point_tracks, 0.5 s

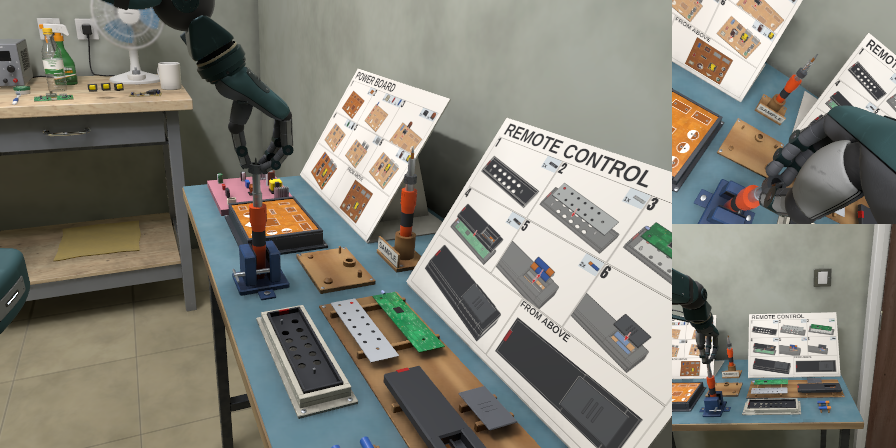R -117 -93 775, -19 87 45, 97 8 24, 11, tips 16 33 124, 24 58 125, 6 60 125. Base. Camera 431, 2 -92 -40
0: (265.3, 78.6, 0.720)
1: (244.3, 158.8, 0.771)
2: (265.7, 161.2, 0.778)
3: (0.016, 0.033, 0.124)
4: (0.024, 0.058, 0.125)
5: (0.006, 0.060, 0.125)
base: (0.000, 0.000, 0.000)

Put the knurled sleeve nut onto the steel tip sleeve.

0: (268.7, 84.4, 0.727)
1: (247.8, 163.5, 0.776)
2: (261.4, 165.6, 0.781)
3: (0.016, 0.046, 0.120)
4: (0.023, 0.053, 0.123)
5: (0.006, 0.054, 0.122)
